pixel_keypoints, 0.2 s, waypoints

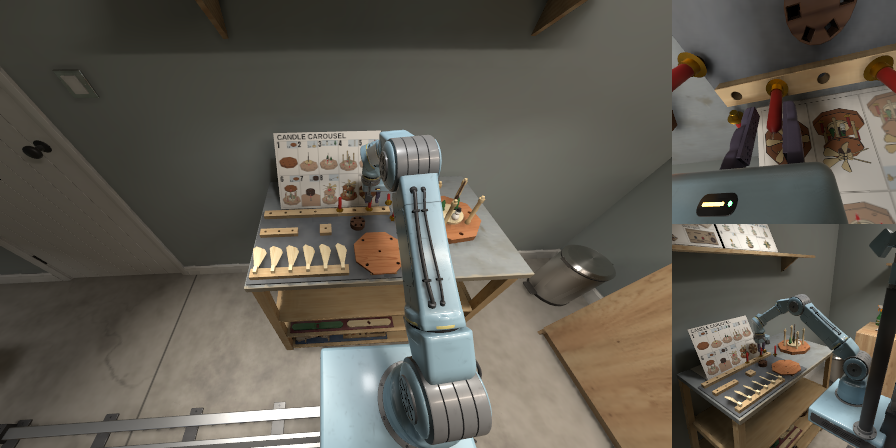R 126 -95 881, 0 68 74, -100 4 -3, 29. Base. Camera 661, 0 -68 -73

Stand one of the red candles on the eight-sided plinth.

R534425503537463503525464503 B500500500
